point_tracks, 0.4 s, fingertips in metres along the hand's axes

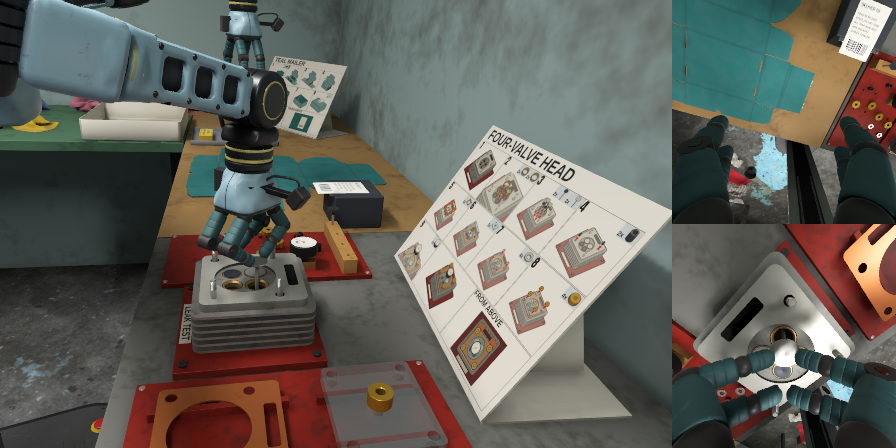R -122 53 654, -9 93 36, -51 27 -82, 16, tips 19 -15 109, 19 17 109, -19 10 105, -19 -9 105. L -205 -327 1067, -7 92 38, 48 37 -80, 112, tips 19 66 131, 19 -66 131, -19 -66 131, -19 66 131. Base. Camera 1213, 7 -92 -38
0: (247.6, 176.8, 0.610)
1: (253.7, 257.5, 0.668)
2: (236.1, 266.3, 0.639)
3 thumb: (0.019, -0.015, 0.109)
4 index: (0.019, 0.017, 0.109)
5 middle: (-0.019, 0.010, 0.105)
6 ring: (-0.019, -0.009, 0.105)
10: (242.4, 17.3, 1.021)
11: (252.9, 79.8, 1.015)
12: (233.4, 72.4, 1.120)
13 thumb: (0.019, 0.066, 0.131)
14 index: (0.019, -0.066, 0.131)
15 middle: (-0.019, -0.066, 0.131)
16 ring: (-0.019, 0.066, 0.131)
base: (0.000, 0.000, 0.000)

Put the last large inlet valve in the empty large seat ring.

0: (249.9, 198.3, 0.615)
1: (249.8, 275.7, 0.673)
2: (239.5, 281.6, 0.655)
3 thumb: (0.019, -0.011, 0.107)
4 index: (0.019, 0.009, 0.105)
5 middle: (-0.019, 0.010, 0.106)
6 ring: (-0.019, -0.010, 0.106)
10: (242.5, 17.4, 1.021)
11: (253.0, 79.9, 1.015)
12: (233.5, 72.5, 1.120)
